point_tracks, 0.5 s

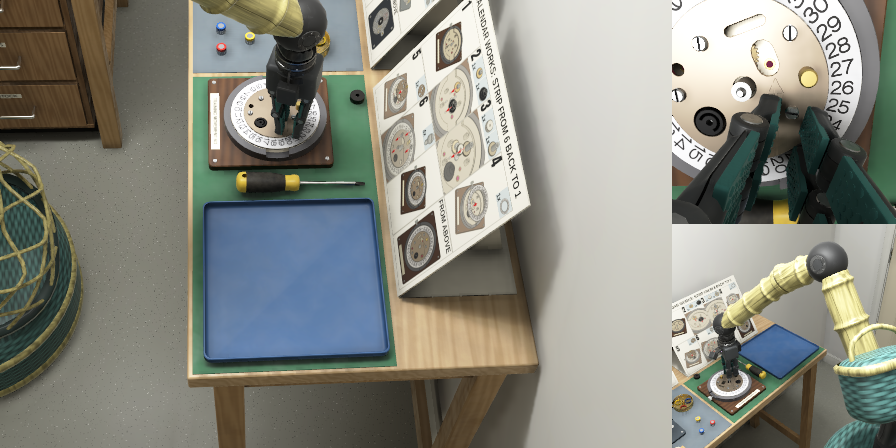R -75 -176 1680, -8 54 84, 97 25 -7, 17. Camera 1396, 7 -53 -85
0: (293.6, 70.3, 1.579)
1: (279.6, 115.2, 1.681)
2: (300.9, 120.7, 1.679)

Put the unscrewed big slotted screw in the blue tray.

0: (288.0, 68.4, 1.585)
1: (281.1, 112.2, 1.689)
2: (288.4, 119.9, 1.682)
